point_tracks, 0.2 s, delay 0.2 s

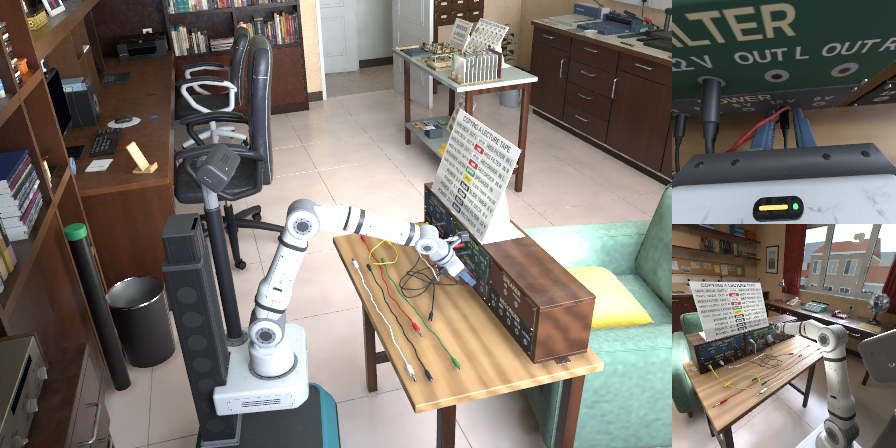R 420 174 1887, 67 57 47, 23 44 -87, 23. Camera 1862, -7 -88 -47
0: (446.0, 257.4, 1.831)
1: (465.5, 274.8, 1.905)
2: (471.2, 281.8, 1.868)

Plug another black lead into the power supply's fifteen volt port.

0: (443.2, 255.9, 1.826)
1: (462.8, 273.1, 1.901)
2: (468.7, 280.4, 1.863)
